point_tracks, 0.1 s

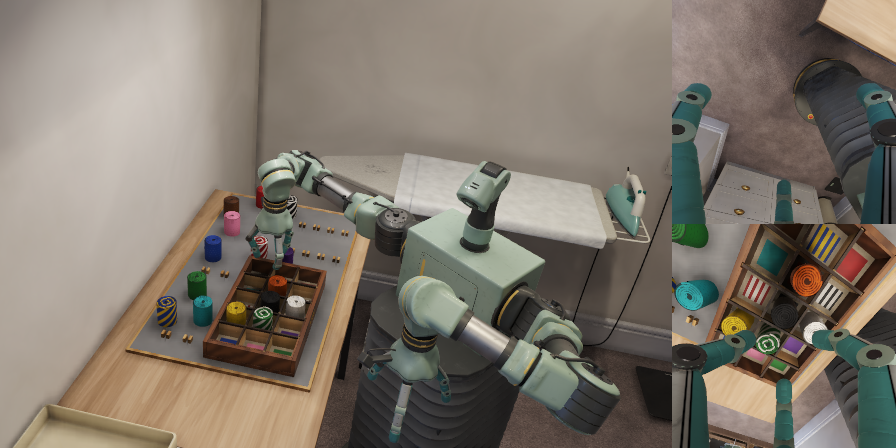R -167 83 1653, -10 83 54, 98 18 -9, 62, tips 0 -39 146, 34 20 147, -34 20 146. L 126 326 1160, -10 84 54, -67 -45 58, 142, tips 0 82 147, 71 -41 147, -71 -41 147. Base. Camera 2014, 10 -83 -54
0: (273.5, 216.5, 1.588)
1: (256.1, 251.9, 1.657)
2: (286.5, 257.7, 1.649)
3: (0.000, -0.039, 0.146)
4: (0.034, 0.020, 0.147)
5: (-0.034, 0.020, 0.146)
10: (414.3, 352.5, 1.096)
11: (372.3, 373.6, 1.207)
12: (437.2, 428.1, 1.113)
13: (0.000, 0.082, 0.147)
14: (0.071, -0.041, 0.147)
15: (-0.071, -0.041, 0.147)
base: (0.000, 0.000, 0.000)

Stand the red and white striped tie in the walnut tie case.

0: (272.2, 214.5, 1.610)
1: (255.0, 249.5, 1.679)
2: (285.3, 255.2, 1.671)
5: (-0.034, 0.019, 0.146)
10: (414.3, 352.4, 1.096)
11: (372.3, 373.5, 1.208)
12: (437.2, 428.0, 1.113)
